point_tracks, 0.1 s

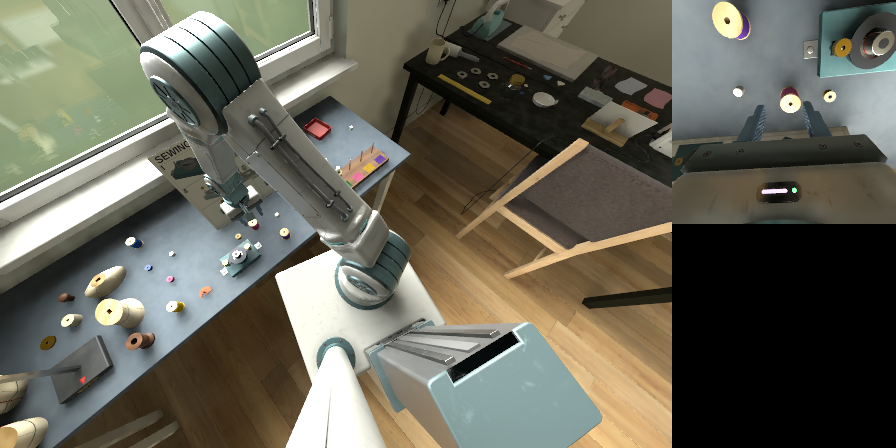R -291 -23 782, 0 42 91, -75 60 -28, 52. Base. Camera 764, 0 -43 -90
0: (238.1, 198.4, 0.673)
1: (260.1, 210.3, 0.792)
2: (242.6, 222.6, 0.771)
base: (0.000, 0.000, 0.000)

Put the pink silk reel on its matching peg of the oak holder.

0: (235.3, 200.4, 0.671)
1: (257.6, 212.0, 0.791)
2: (240.0, 224.3, 0.770)
